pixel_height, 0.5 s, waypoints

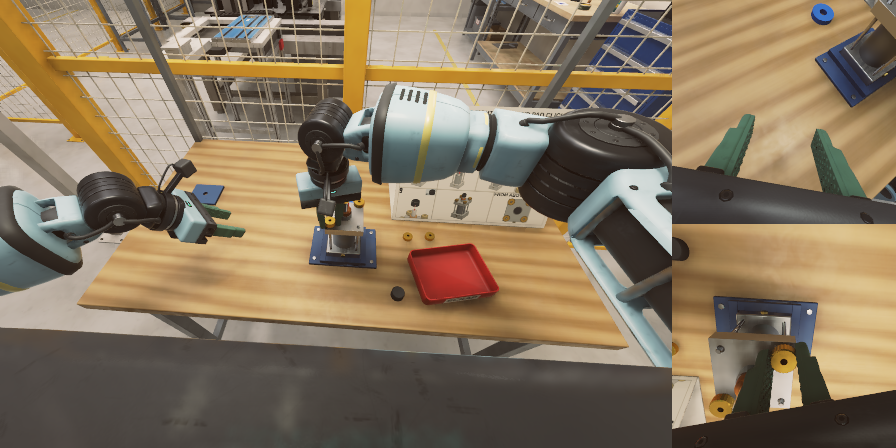R -13 411 335, 0 100 0, -98 0 -22, 23. L -231 430 343, 48 77 42, 66 0 -75, 56. Base. Camera 558, 0 78 62, 100 0 0

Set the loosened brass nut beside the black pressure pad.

R329219151501420500490 L230222128
